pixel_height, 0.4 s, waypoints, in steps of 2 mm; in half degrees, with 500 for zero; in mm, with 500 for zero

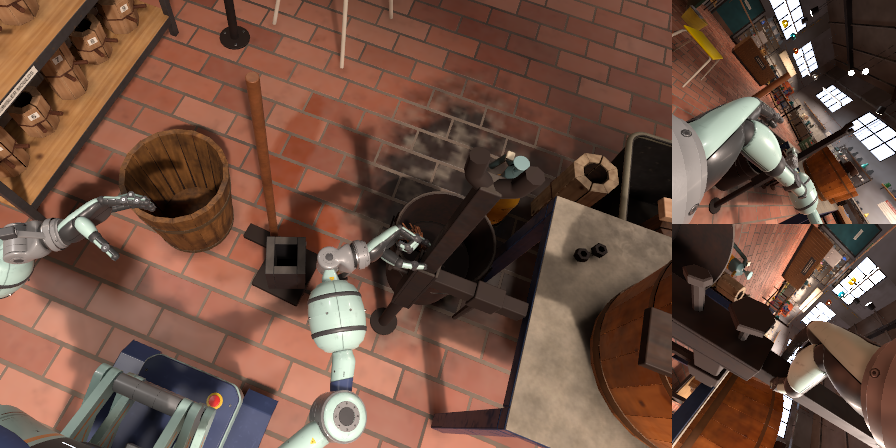R 270 1005 352, 92 -2 -38, 38 1 92, 18, tips 18 26 124, 18 73 125, 6 44 64, -10 42 57. L -339 870 349, 92 -8 -37, -37 3 -93, 96, tips 15 12 123, 21 -106 124, 4 -106 125, -13 -107 122. Camera 1719, 6 92 39, 100 -7 0

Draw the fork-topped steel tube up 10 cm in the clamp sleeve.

R423256356500500500503t500498500i499502500m500500501r500499500 L128227425500500500500
